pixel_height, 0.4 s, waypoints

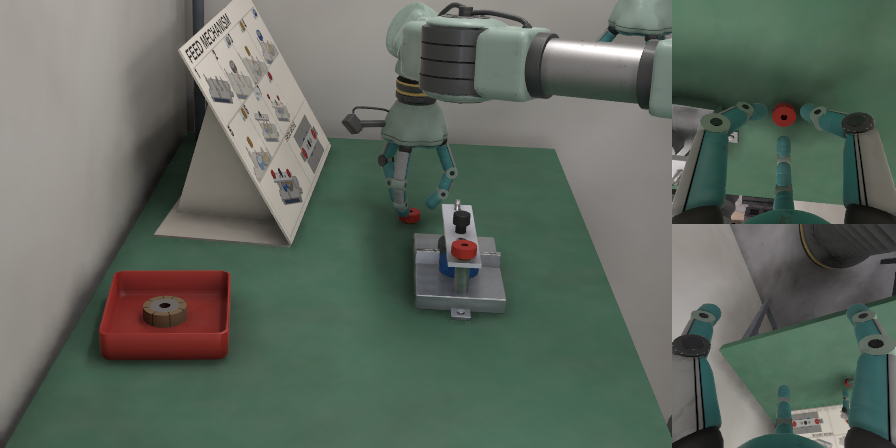R 459 432 1564, 0 100 0, -77 0 -63, 142, tips 0 -82 147, 71 41 147, -71 41 147. L 127 570 1442, 0 100 0, -61 1 79, 44, tips 0 30 146, 26 -15 147, -26 -15 146. Base. Camera 605, 1 39 92, 100 -3 0

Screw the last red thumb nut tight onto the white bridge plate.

R631090173500500500500 L409209019500500500478t500490500i490506500m509506500 B500500500
